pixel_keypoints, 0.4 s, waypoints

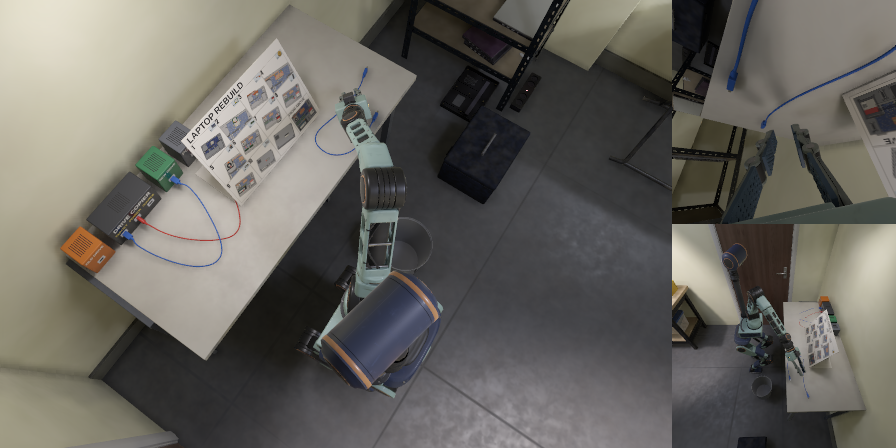R 47 -413 1647, -2 -52 86, -94 29 15, 28. Base. Camera 1501, 0 -33 -94

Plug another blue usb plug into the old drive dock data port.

R519270515534258514518255513
